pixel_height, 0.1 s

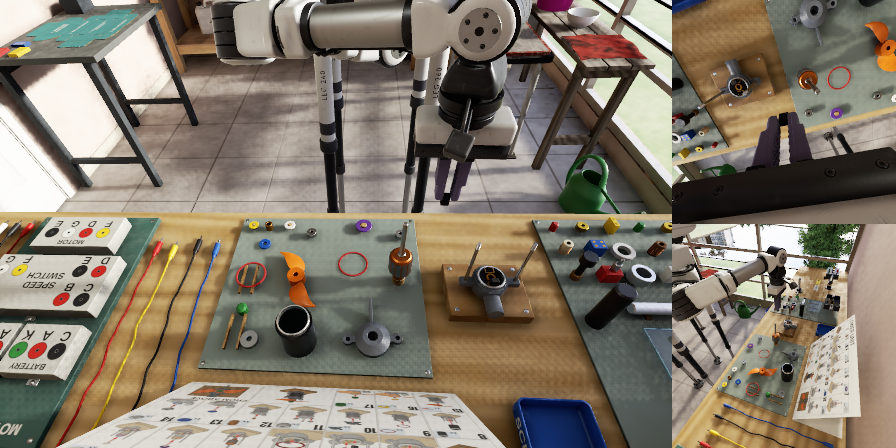R 141 348 373, 0 100 0, -99 0 12, 11. Base. Camera 582, -4 74 67, 100 6 0

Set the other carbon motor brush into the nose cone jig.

R488190238500496500496 B500500500
